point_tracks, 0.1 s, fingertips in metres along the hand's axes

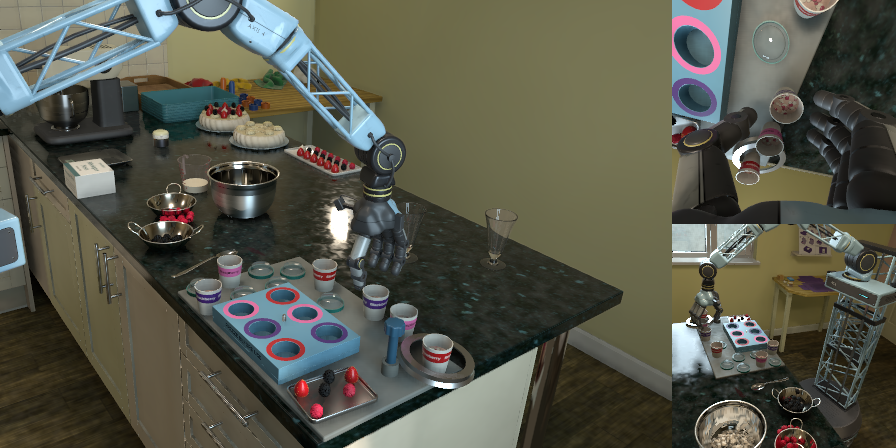R 80 102 1394, -3 90 43, 59 -33 74, 73, tips 0 -49 176, 30 47 178, 0 47 178, -30 47 178. Camera 782, 5 -91 -41
0: (374.6, 220.2, 1.343)
1: (359.9, 278.0, 1.360)
2: (382.8, 261.7, 1.428)
3 thumb: (0.000, -0.049, 0.176)
4 index: (0.030, 0.047, 0.178)
5 middle: (0.000, 0.047, 0.178)
6 ring: (-0.030, 0.047, 0.178)

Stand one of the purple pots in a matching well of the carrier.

0: (378.0, 225.9, 1.347)
1: (363.2, 283.5, 1.363)
2: (386.0, 266.9, 1.432)
